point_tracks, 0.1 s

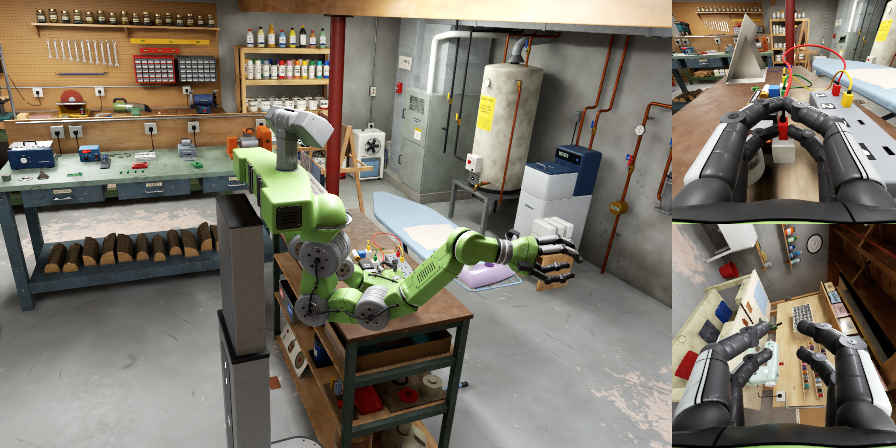R 559 92 1172, 99 15 0, 12 -80 -59, 30, tips 18 -23 147, 18 23 147, -18 23 147, -18 -23 147. L 209 186 2140, -24 -33 91, 97 -1 25, 0, tips 19 3 147, 18 -6 146, -18 -11 146, -18 10 146. Base. Camera 1091, 4 -92 -39
0: (519.5, 253.7, 1.172)
1: (565.1, 269.2, 1.187)
2: (573.6, 253.4, 1.157)
3: (0.018, -0.023, 0.147)
4: (0.018, 0.023, 0.147)
5: (-0.018, 0.023, 0.147)
6: (-0.018, -0.023, 0.147)
10: (392.4, 277.7, 2.031)
11: (385.1, 265.7, 2.143)
12: (380.8, 265.9, 2.138)
13: (0.019, 0.003, 0.147)
14: (0.018, -0.006, 0.146)
15: (-0.018, -0.011, 0.146)
16: (-0.018, 0.010, 0.146)
base: (0.000, 0.000, 0.000)

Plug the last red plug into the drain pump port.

0: (519.9, 253.4, 1.174)
1: (565.4, 269.0, 1.188)
2: (573.9, 253.2, 1.159)
10: (392.0, 280.4, 2.036)
11: (384.7, 268.4, 2.148)
12: (380.4, 268.6, 2.143)
13: (0.018, -0.029, 0.124)
14: (0.018, 0.036, 0.113)
15: (-0.018, 0.031, 0.116)
16: (-0.018, -0.030, 0.116)
